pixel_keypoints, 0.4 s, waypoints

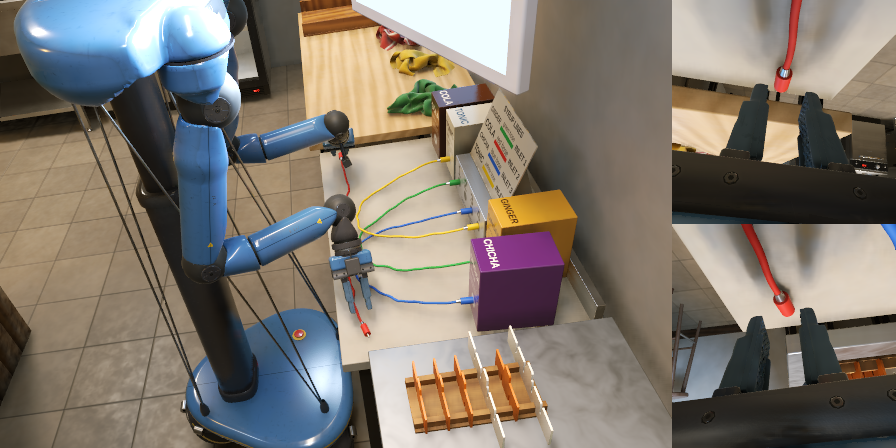R 55 187 1343, 21 98 4, 97 -21 7, 28. L 12 -234 1858, 5 20 98, -99 13 3, 28. Base. Camera 1838, -12 -76 -64

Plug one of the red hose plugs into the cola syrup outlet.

R513575500518653499537644502 L503376526496396524511393524 B500500500
